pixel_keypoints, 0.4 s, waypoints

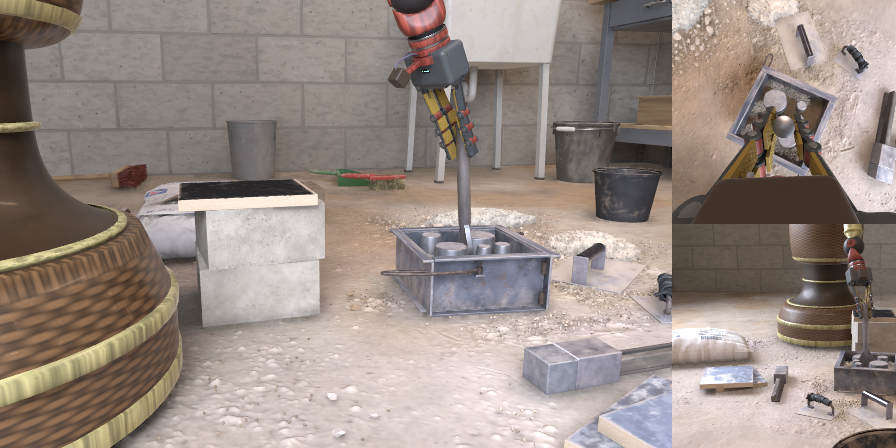R 221 -139 957, 38 81 45, 58 17 -80, 22. Camera 347, 0 -98 -21

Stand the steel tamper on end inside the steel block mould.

R613294486630389474640390490
